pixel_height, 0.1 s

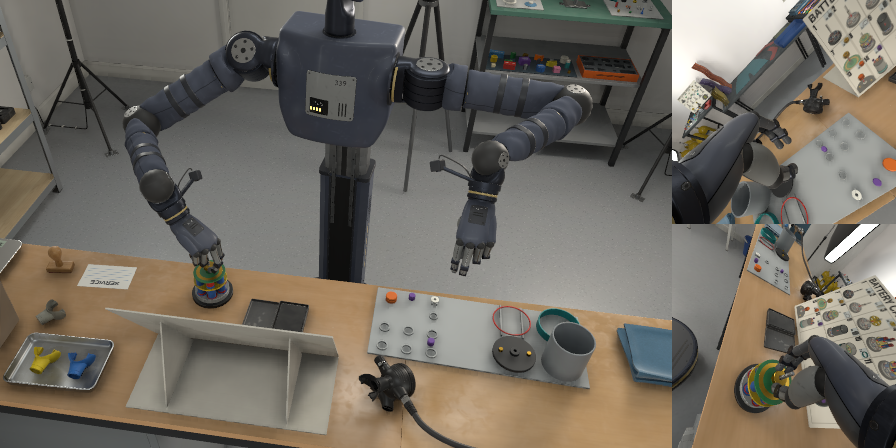R -273 1007 995, -1 100 0, 85 1 -52, 17, tips 16 31 124, 23 63 126, 6 62 125, -10 43 56, -22 42 51. L 289 878 891, 0 100 0, 27 0 96, 31, tips 15 -24 125, 24 -70 126, 6 -70 125, -10 -40 66, -21 -39 59. Base. Camera 1112, 2 66 75, 100 -3 0

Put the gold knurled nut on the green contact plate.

R207262105500547500485t501514496i499492498m500493498r500499500l501499501 L460260234500500500499m500500500r500499500l500500500 B500500500
